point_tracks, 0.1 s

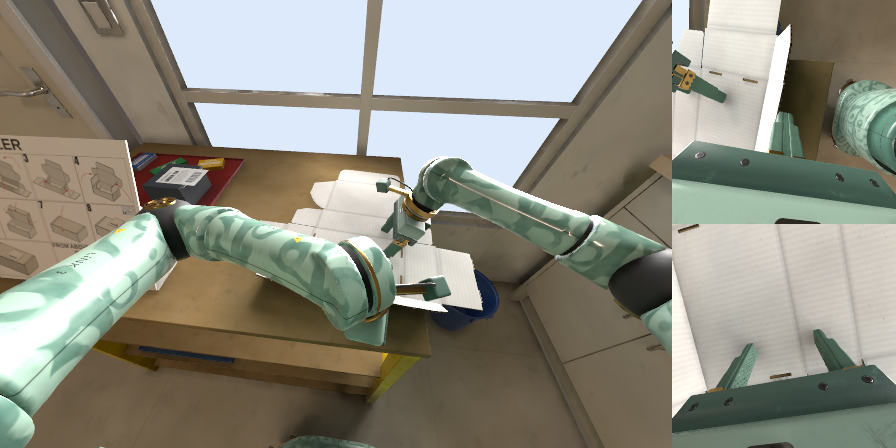R 122 43 559, -35 59 73, 20 -71 67, 80. L 80 148 401, 32 44 84, -20 90 -40, 0. Base. Camera 1251, 0 -69 -72
0: (413.8, 209.4, 0.471)
1: (383.5, 256.8, 0.525)
2: (385.6, 225.8, 0.592)
10: (366.4, 294.7, 0.300)
11: (379.7, 312.6, 0.397)
12: (381.1, 300.8, 0.405)
base: (0.000, 0.000, 0.000)

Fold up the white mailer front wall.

0: (411.8, 214.3, 0.480)
1: (382.6, 260.8, 0.533)
2: (384.7, 229.7, 0.601)
10: (366.6, 290.3, 0.307)
11: (379.5, 308.5, 0.404)
12: (380.8, 297.0, 0.412)
